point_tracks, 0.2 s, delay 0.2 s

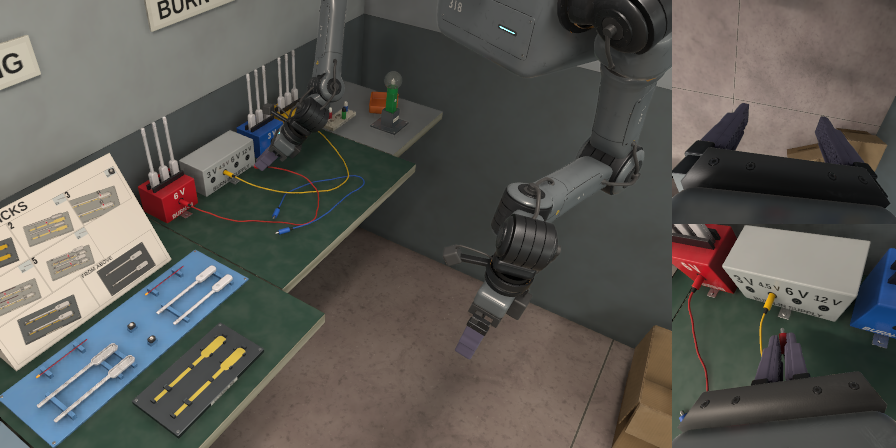R -200 -165 1532, -67 52 52, 11 -63 77, 10. L 237 175 946, -16 72 68, 56 -50 66, 94. Base. Camera 1719, 2 -77 -63
0: (288.9, 135.0, 1.469)
1: (259.8, 164.9, 1.520)
2: (262.2, 158.8, 1.544)
10: (502.9, 281.4, 0.865)
11: (489.9, 307.5, 0.984)
12: (463.2, 350.3, 0.908)
base: (0.000, 0.000, 0.000)

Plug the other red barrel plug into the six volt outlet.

0: (280.8, 142.3, 1.454)
1: (254.2, 166.2, 1.527)
2: (257.9, 162.5, 1.542)
10: (502.9, 281.4, 0.865)
11: (489.9, 307.5, 0.984)
12: (463.1, 350.2, 0.908)
